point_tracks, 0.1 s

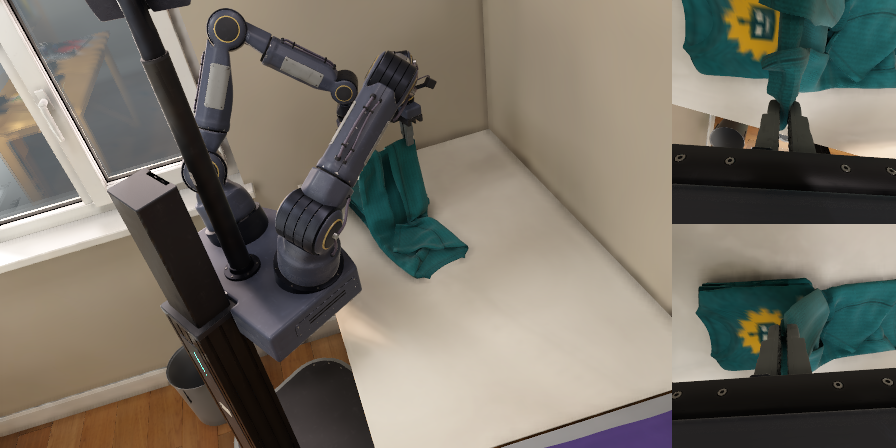R 204 -237 1595, 20 77 60, 43 48 -76, 6. L 67 -173 1559, 21 77 61, 43 49 -76, 8. Base. Camera 1048, -20 -77 -60
0: (401.7, 100.4, 1.522)
1: (404.9, 137.2, 1.605)
2: (409.7, 140.6, 1.585)
10: (351.2, 121.8, 1.487)
11: (361.8, 162.1, 1.549)
12: (357.1, 158.1, 1.570)
base: (0.000, 0.000, 0.000)

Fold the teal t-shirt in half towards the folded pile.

0: (403.2, 94.5, 1.505)
1: (406.5, 132.1, 1.587)
2: (411.1, 135.3, 1.568)
10: (352.0, 116.3, 1.470)
11: (362.7, 157.3, 1.532)
12: (357.9, 153.2, 1.554)
